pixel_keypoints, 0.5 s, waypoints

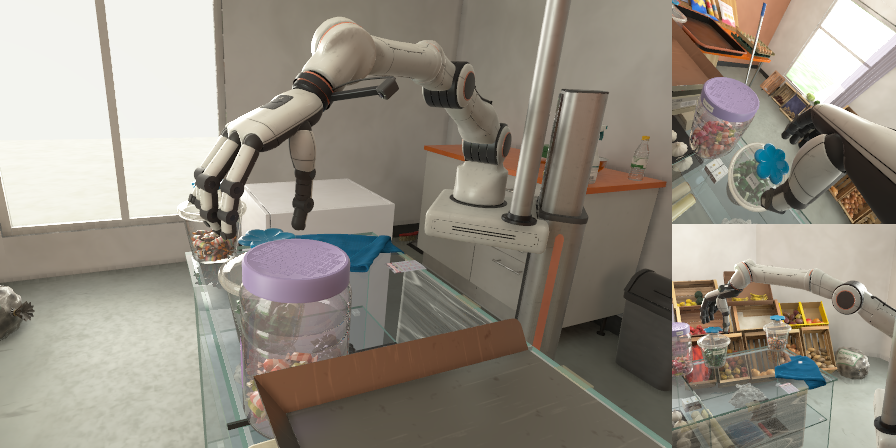R -101 -5 629, -13 97 22, -71 6 -70, 105, tips 21 3 177, 30 129 178, 6 130 178, -18 130 173, -40 143 148. Camera 391, 4 -95 -32

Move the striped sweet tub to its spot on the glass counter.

R421338617447450602381453632t500500500i500499500m500500500r500500500l501493503
